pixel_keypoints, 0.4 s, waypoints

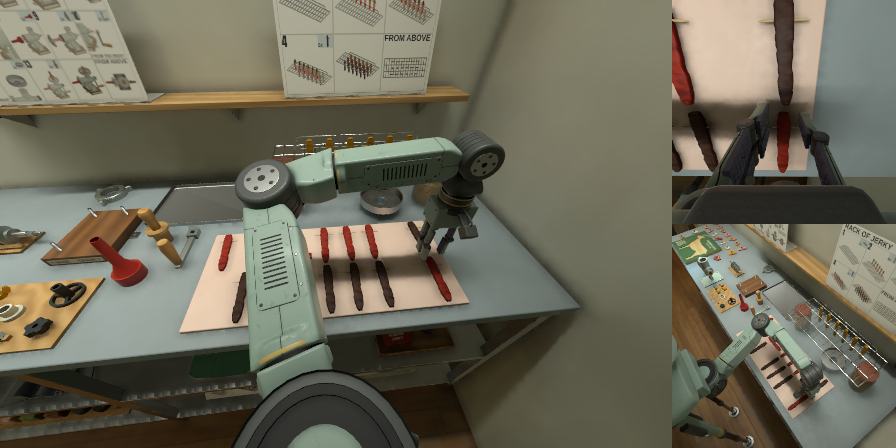R 240 60 559, 0 73 68, 99 -7 8, 38. Base. Head -6 43. Camera 477, 0 -73 -68

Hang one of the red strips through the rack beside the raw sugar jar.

R610486512583539512605538511 B500500500
